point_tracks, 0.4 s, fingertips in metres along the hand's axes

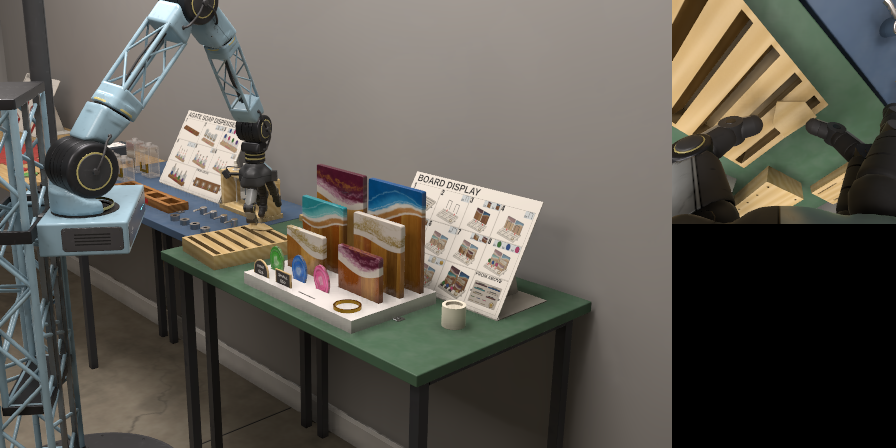R -235 -16 2590, 1 95 31, 21 -31 93, 55, tips 0 -39 162, 30 124 157, 0 39 166, -30 124 157. Base. Camera 812, 0 -96 -29
0: (255.1, 179.0, 2.552)
1: (253.1, 221.3, 2.555)
2: (260.3, 213.9, 2.624)
3 thumb: (0.000, -0.039, 0.162)
4 index: (0.030, 0.124, 0.157)
5 middle: (0.000, 0.039, 0.166)
6 ring: (-0.030, 0.124, 0.157)
base: (0.000, 0.000, 0.000)

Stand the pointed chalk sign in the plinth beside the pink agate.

0: (256.4, 178.2, 2.556)
1: (257.9, 220.5, 2.556)
2: (257.7, 213.1, 2.628)
3 thumb: (0.000, -0.040, 0.163)
